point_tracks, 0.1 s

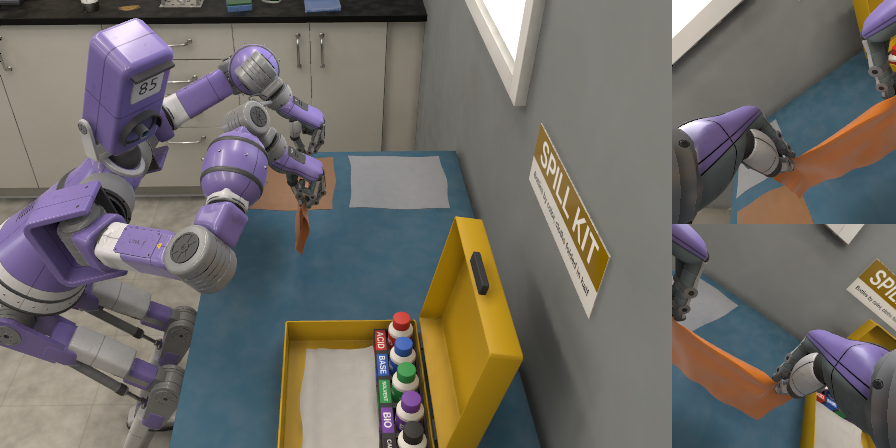R -62 -50 1387, 2 78 62, 100 -2 0, 0, tips 14 40 125, 25 49 125, 8 53 126, -10 43 55. L -64 -163 1528, 1 79 62, -100 2 0, 0, tips 15 -37 125, 23 -48 125, 5 -48 126, -10 -43 56. Base. Camera 1838, 0 -78 -62
0: (302.4, 150.4, 1.312)
1: (300.3, 199.3, 1.387)
2: (309.9, 199.1, 1.387)
3: (0.014, 0.040, 0.125)
4: (0.025, 0.049, 0.125)
5: (0.008, 0.053, 0.126)
6: (-0.010, 0.043, 0.055)
10: (305.1, 105.5, 1.454)
11: (302.9, 152.3, 1.528)
12: (311.6, 152.1, 1.528)
13: (0.015, -0.037, 0.125)
14: (0.023, -0.048, 0.125)
15: (0.005, -0.048, 0.126)
16: (-0.010, -0.043, 0.056)
base: (0.000, 0.000, 0.000)

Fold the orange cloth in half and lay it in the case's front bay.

0: (297.8, 149.0, 1.310)
1: (295.6, 198.0, 1.385)
2: (305.2, 197.9, 1.385)
3: (0.018, 0.065, 0.114)
4: (0.021, 0.038, 0.120)
5: (0.005, 0.040, 0.119)
6: (-0.010, 0.042, 0.056)
10: (300.9, 104.5, 1.452)
11: (298.7, 151.4, 1.526)
12: (307.4, 151.3, 1.526)
13: (0.017, -0.062, 0.115)
14: (0.020, -0.037, 0.120)
15: (0.005, -0.036, 0.120)
